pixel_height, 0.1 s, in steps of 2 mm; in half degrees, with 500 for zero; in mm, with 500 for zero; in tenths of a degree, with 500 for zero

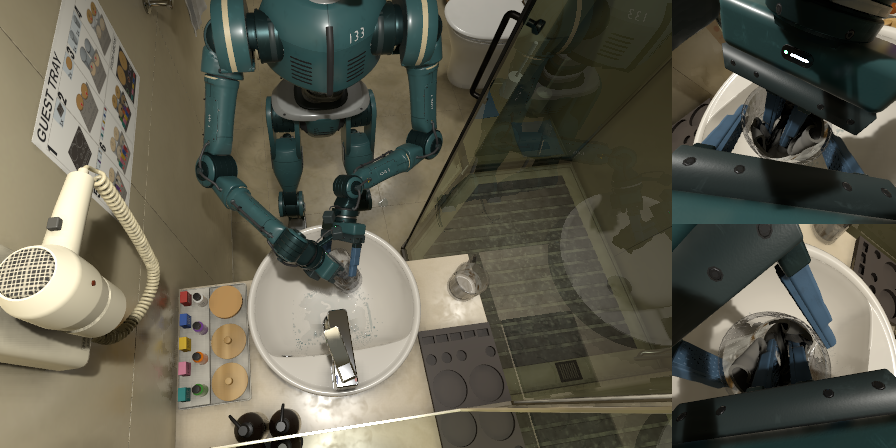R 52 1002 324, 60 80 -5, 54 -45 -71, 12. L 39 983 331, -10 49 -87, -73 56 40, 82. Base. Camera 1912, 3 91 42, 100 -3 0

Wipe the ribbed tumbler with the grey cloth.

R344273457463466498496 L338266465500500500490
